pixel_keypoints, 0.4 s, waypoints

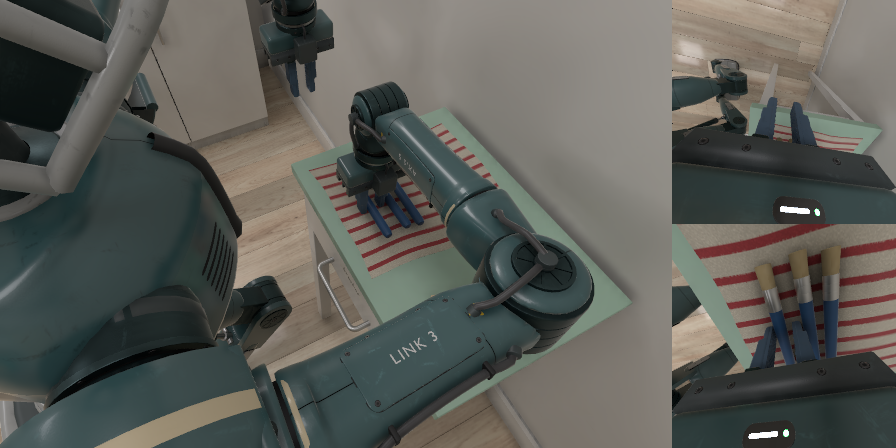R 61 -38 713, 1 55 84, 91 -36 22, 24. L -61 -253 742, 2 54 84, 90 -37 22, 21. Base. Camera 705, -1 -55 -84

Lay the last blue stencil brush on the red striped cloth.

R538395493522473493545458495 L460206499477293499457303499 B500500500
